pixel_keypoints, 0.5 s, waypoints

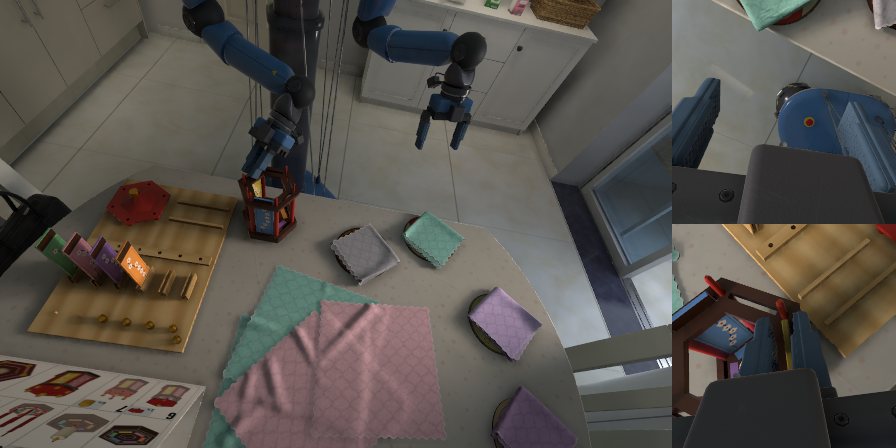R -210 -132 790, -55 82 13, -79 -57 25, 16. L 272 -215 853, -10 76 64, -98 4 -21, 94. Base. Camera 768, 15 -57 -81

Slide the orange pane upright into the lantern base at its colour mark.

R439341466418413467406399469 L615311499 B500500500
